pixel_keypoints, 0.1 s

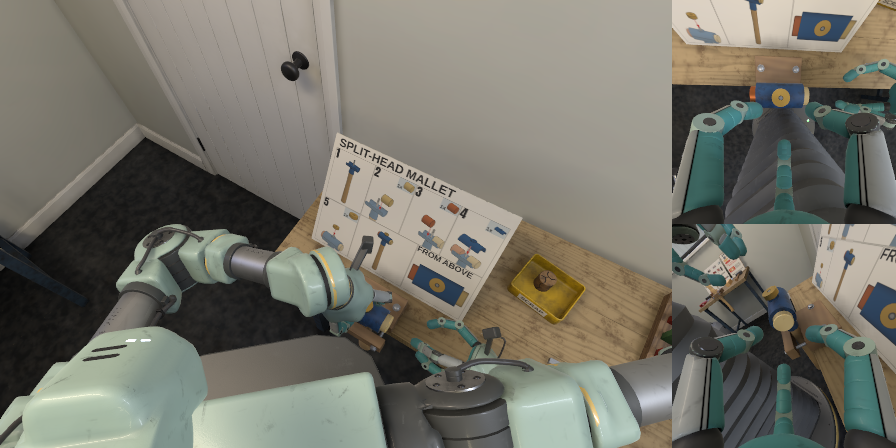R 174 231 809, -78 -30 55, 53 15 84, 56, tips 0 -35 147, 32 18 147, -31 18 147. L 41 144 762, 28 29 92, 96 -10 -26, 56, tips 0 36 147, 31 -18 146, -31 -17 147. Base. Camera 964, -6 -49 -87

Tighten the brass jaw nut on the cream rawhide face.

done
